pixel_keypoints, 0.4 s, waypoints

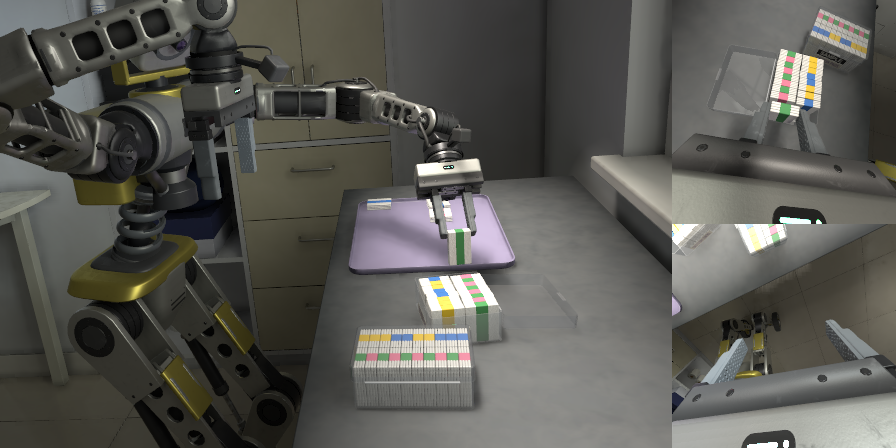R -134 -62 849, 8 94 33, -24 34 -91, 110. L 204 9 1120, 9 90 -43, -100 10 -1, 37. Base. Camera 518, -8 -94 -33

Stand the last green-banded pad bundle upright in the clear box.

R381285500 L612444488608540487639535487 B500500500
